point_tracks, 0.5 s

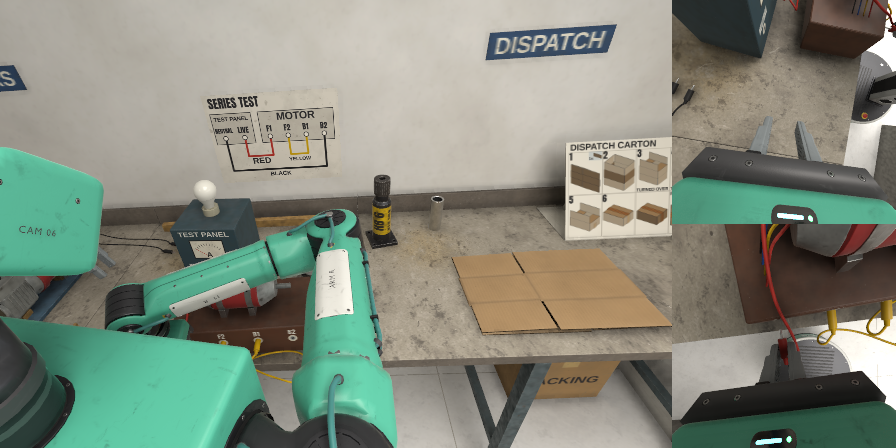R -338 281 752, 5 64 76, 100 -7 -1, 12. L -597 114 905, 48 71 51, 2 57 -82, 34. Base. Camera 720, -6 -82 -57
0: (152.4, 331.1, 0.661)
1: (170.2, 354.4, 0.752)
2: (184.8, 353.3, 0.752)
10: (63.4, 234.7, 0.843)
11: (98.5, 274.3, 0.882)
12: (109.3, 260.3, 0.927)
base: (0.000, 0.000, 0.000)

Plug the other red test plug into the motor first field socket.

0: (158.3, 334.2, 0.683)
1: (177.3, 356.4, 0.774)
2: (186.6, 355.7, 0.774)
10: (63.3, 234.7, 0.843)
11: (98.4, 274.3, 0.882)
12: (109.2, 260.2, 0.927)
